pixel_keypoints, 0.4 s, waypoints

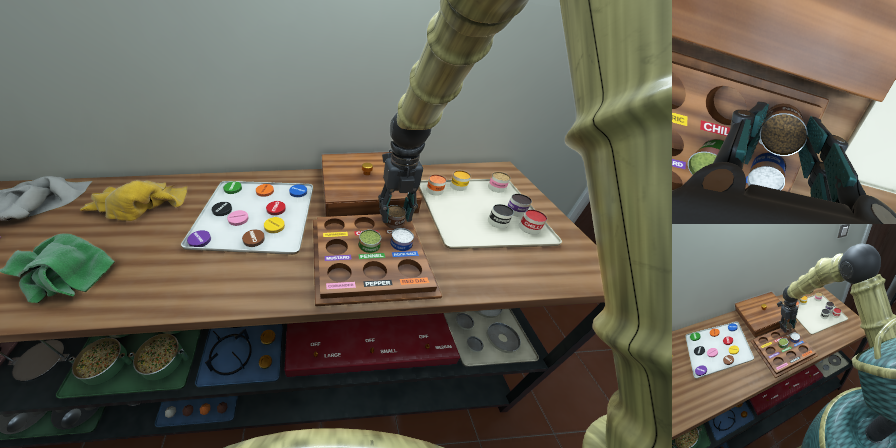R 160 -33 793, 0 75 66, 100 -5 6, 52. Base. Head 1 41. Camera 1382, 0 -75 -66

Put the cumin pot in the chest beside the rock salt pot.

R565428509547486508570484507
